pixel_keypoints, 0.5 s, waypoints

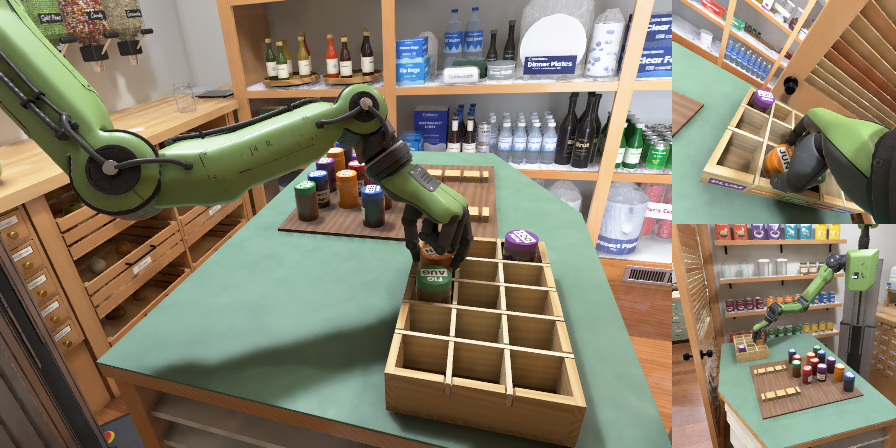R 141 45 582, 9 89 45, 86 16 -49, 23, tips 15 21 124, 15 73 125, 7 45 63, -10 43 55. Base. Camera 1293, -8 -88 -46

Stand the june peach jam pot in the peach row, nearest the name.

R600427500582541503617552497t500494500i500506500m500500500r500500500 B500500500
